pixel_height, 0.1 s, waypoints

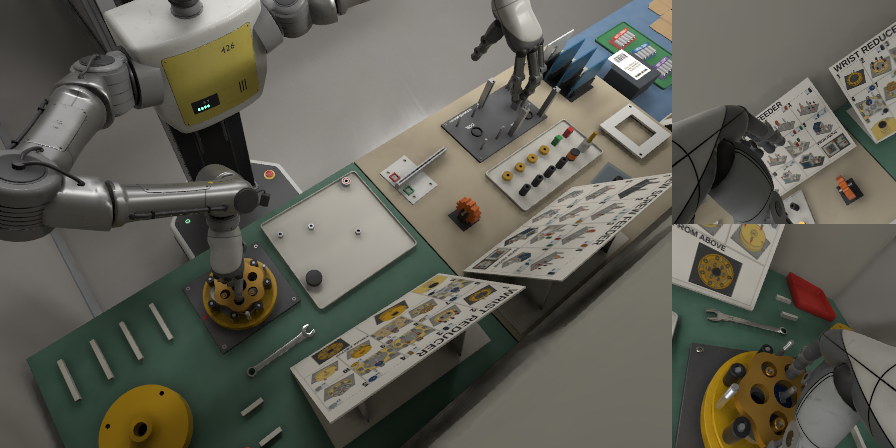R -177 958 365, 0 100 -2, 5 -2 -100, 52, tips 11 5 134, 17 98 135, 7 48 68, -11 47 61. L 334 620 655, 0 100 0, -60 0 80, 104, tips 9 10 133, 25 -112 135, 7 -113 135, -11 -113 131. Base. Camera 1025, 4 88 46, 100 -4 0

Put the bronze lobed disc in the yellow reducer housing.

R239277059501498500485t511547491i504449488m500499501r500499500 L495074404500500500500 B501500500
